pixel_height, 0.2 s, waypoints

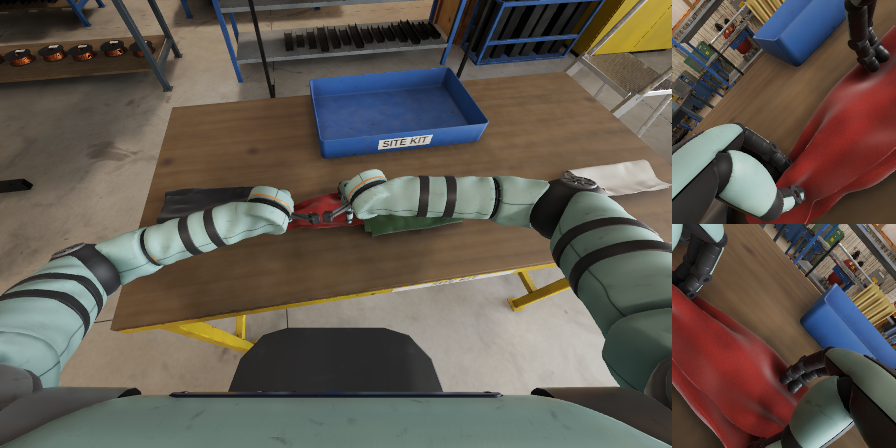R 25 538 374, -3 100 0, -19 -1 98, 63, tips 12 2 104, 18 77 105, 3 77 105. L -118 543 353, 3 100 3, 19 2 -98, 4, tips 13 -30 103, 18 -46 105, 3 -46 104. Base. Head 0 55. Camera 558, 0 86 52, 100 0 0

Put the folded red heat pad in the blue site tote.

R345207018500500500501t500499500i500500500m500500500 L288216010500500500496t501486495i499510496m501503499 B500500500
